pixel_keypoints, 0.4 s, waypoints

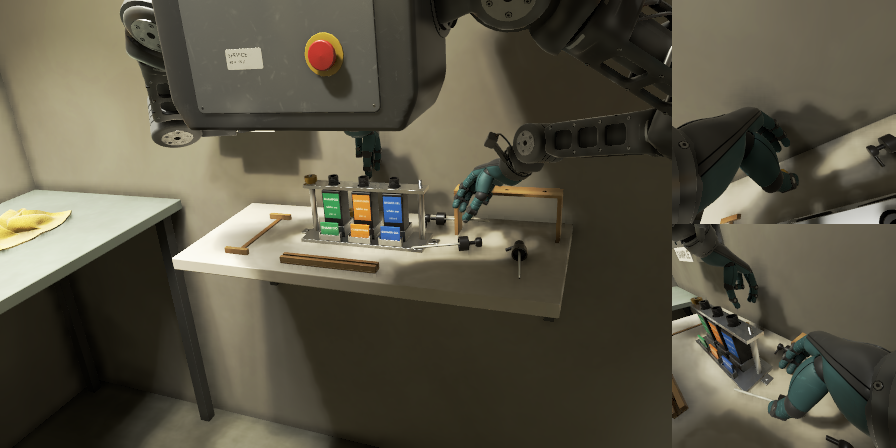R 263 -29 1196, -46 82 33, 1 -37 93, 52, tips 15 13 124, 24 80 125, 7 80 126, -10 40 66. L 83 -129 1371, 10 92 38, -24 39 -89, 42, tips 15 -18 124, 24 -75 125, 6 -76 125, -10 -41 66. Base. Camera 545, -10 -92 -38

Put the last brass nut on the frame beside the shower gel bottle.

R658403500630486503624470498t500500500i500500500m500500500r500500500 L516363526523440528518430524t500500500i500500500m500500500r500500499 B500500500
